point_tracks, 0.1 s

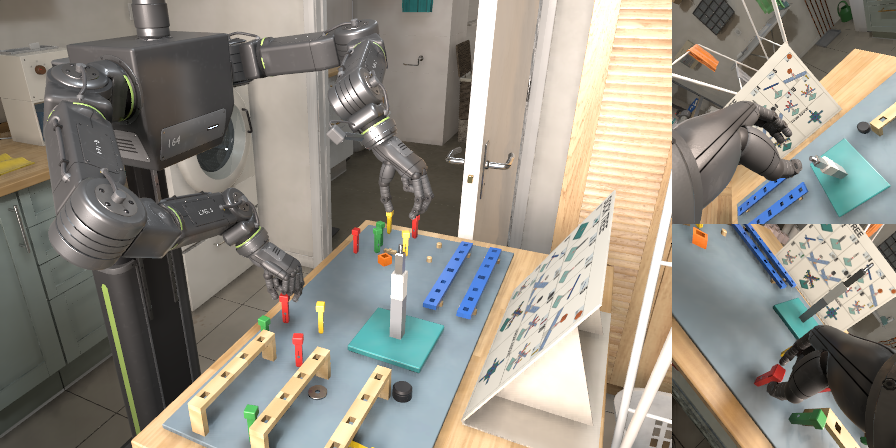R -98 138 1031, 0 90 43, 98 8 -17, 16, tips 13 19 104, 12 59 106, 5 37 62, -8 34 55, -18 33 50. L 110 -25 886, 1 91 42, -87 -20 45, 31, tips 13 -17 104, 20 -61 105, 5 -61 105, -8 -34 55, -18 -32 50. Base. Camera 1476, -2 -90 -43
0: (281.4, 239.3, 0.980)
1: (275.4, 293.5, 1.034)
2: (293.3, 295.3, 1.028)
3: (0.013, 0.019, 0.104)
4: (0.012, 0.059, 0.106)
5: (0.005, 0.037, 0.062)
6: (-0.008, 0.034, 0.055)
7: (-0.018, 0.033, 0.050)
10: (404.6, 137.4, 0.836)
11: (387.2, 204.9, 0.898)
12: (415.8, 210.6, 0.875)
13: (0.013, -0.017, 0.104)
14: (0.020, -0.061, 0.105)
15: (0.005, -0.061, 0.105)
16: (-0.008, -0.034, 0.055)
17: (-0.018, -0.032, 0.050)
base: (0.000, 0.000, 0.000)

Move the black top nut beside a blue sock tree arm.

0: (281.5, 236.9, 0.977)
1: (275.5, 291.4, 1.031)
2: (293.5, 293.2, 1.025)
3: (0.013, 0.020, 0.104)
10: (404.6, 137.3, 0.837)
11: (387.2, 204.8, 0.898)
12: (415.6, 210.5, 0.875)
14: (0.021, -0.061, 0.105)
15: (0.006, -0.061, 0.105)
17: (-0.017, -0.033, 0.049)
